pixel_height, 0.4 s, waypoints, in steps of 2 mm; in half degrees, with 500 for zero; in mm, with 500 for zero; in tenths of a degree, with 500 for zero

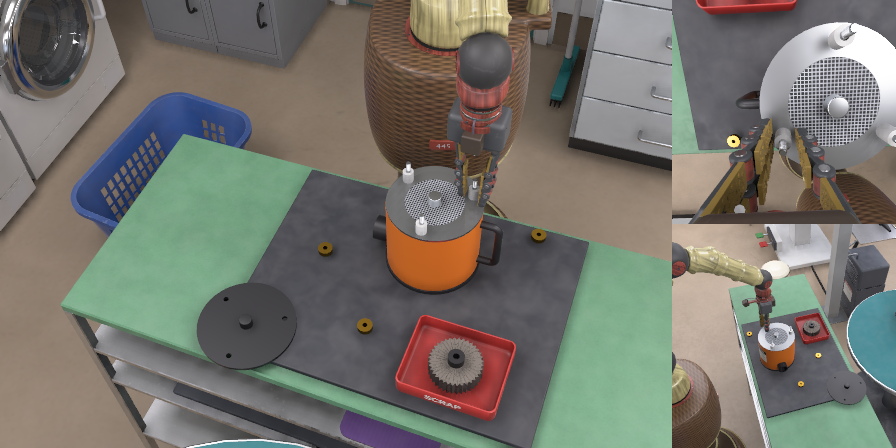R 162 1073 935, 0 100 0, -92 1 39, 26. Base. Camera 2124, -5 78 63, 100 7 0

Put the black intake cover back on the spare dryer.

R474173543
